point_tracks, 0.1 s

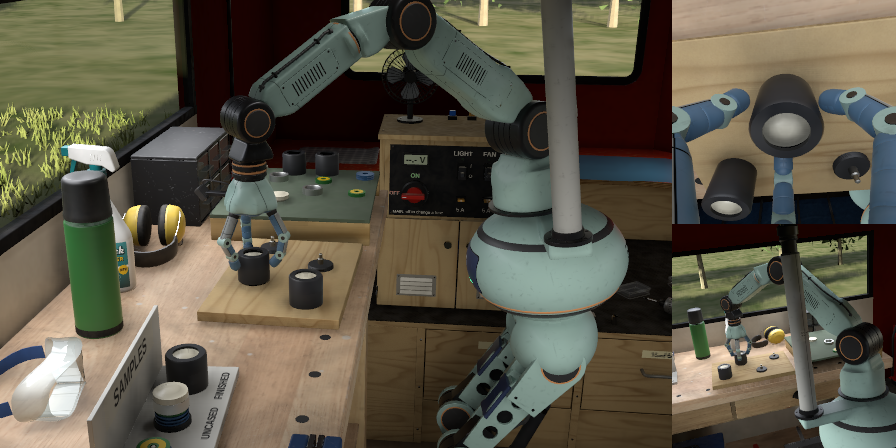R -150 59 1468, 0 94 33, 69 -24 68, 62, tips 0 -39 146, 33 20 147, -35 19 147. Base. Camera 609, 0 -94 -33
0: (249.3, 192.2, 1.428)
1: (233.9, 262.1, 1.439)
2: (268.6, 249.8, 1.496)
3: (0.000, -0.039, 0.146)
4: (0.033, 0.020, 0.147)
5: (-0.035, 0.019, 0.147)
base: (0.000, 0.000, 0.000)

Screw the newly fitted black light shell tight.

0: (249.6, 192.1, 1.428)
1: (240.9, 264.0, 1.431)
2: (262.0, 248.0, 1.504)
4: (0.034, 0.020, 0.147)
5: (-0.035, 0.020, 0.147)
